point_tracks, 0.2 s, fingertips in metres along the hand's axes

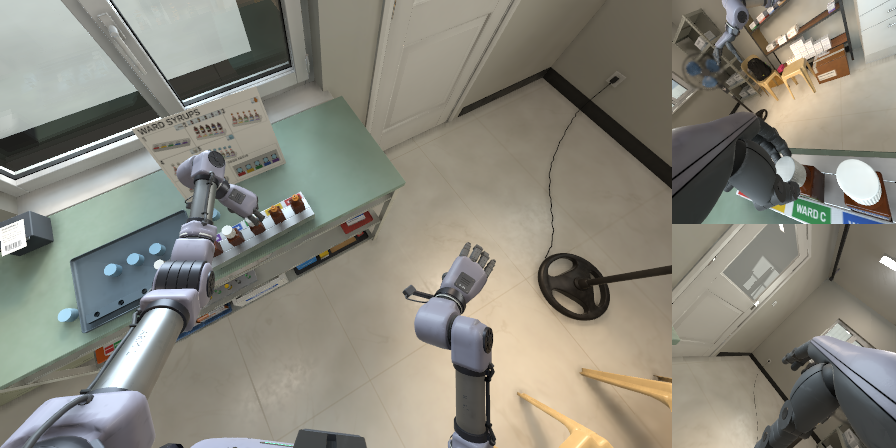R 325 111 677, 42 0 91, 49 -84 -23, 96, tips 15 -12 123, 26 105 124, 5 106 125, -16 106 122, -40 102 103. L -284 -18 847, 0 36 93, -92 -36 14, 31, tips 14 -23 125, 22 -70 126, 5 -69 126, -12 -43 55, -28 -40 51. Base. Camera 916, 0 -36 -93
0: (458.7, 272.8, 0.568)
1: (444.9, 282.0, 0.690)
2: (471.1, 246.8, 0.664)
3 thumb: (0.015, -0.012, 0.123)
4 index: (0.026, 0.105, 0.124)
5 middle: (0.005, 0.106, 0.125)
6 ring: (-0.016, 0.106, 0.122)
7 little: (-0.040, 0.102, 0.103)
10: (236.2, 201.9, 0.735)
11: (242.5, 215.0, 0.851)
12: (256.1, 220.4, 0.844)
13 thumb: (0.014, -0.023, 0.125)
14 index: (0.022, -0.070, 0.126)
15 middle: (0.005, -0.069, 0.126)
16 ring: (-0.012, -0.043, 0.055)
17 little: (-0.028, -0.040, 0.051)
base: (0.000, 0.000, 0.000)

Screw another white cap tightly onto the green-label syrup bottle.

0: (458.7, 272.7, 0.568)
1: (444.9, 282.0, 0.690)
2: (471.1, 246.8, 0.664)
10: (236.2, 201.8, 0.735)
11: (240.7, 214.1, 0.852)
12: (258.0, 221.1, 0.843)
13 thumb: (0.015, -0.015, 0.125)
14 index: (0.023, -0.078, 0.126)
15 middle: (0.005, -0.077, 0.126)
16 ring: (-0.012, -0.040, 0.061)
17 little: (-0.027, -0.038, 0.056)
